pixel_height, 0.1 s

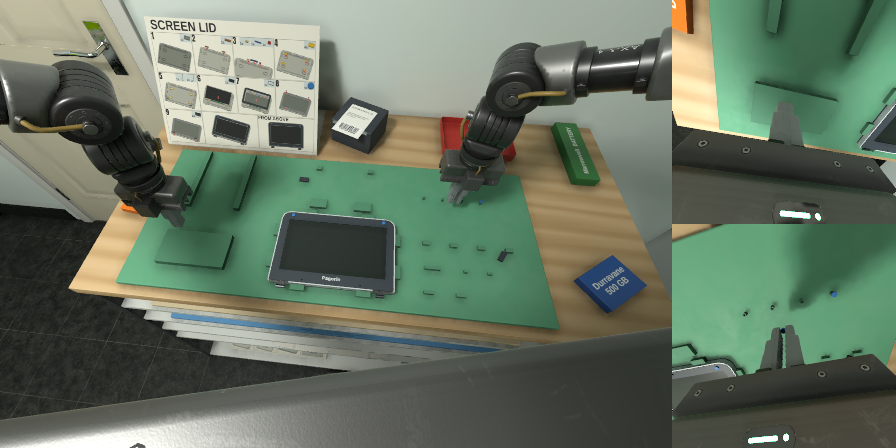R 268 567 430, 0 100 0, 99 0 -11, 6. L -329 547 355, 0 100 0, 99 0 -11, 0. Base. Head -7 58. Camera 631, 0 85 53, 100 0 0

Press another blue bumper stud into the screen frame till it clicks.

R435205066500500500494 L176219084 B500500500 E501500
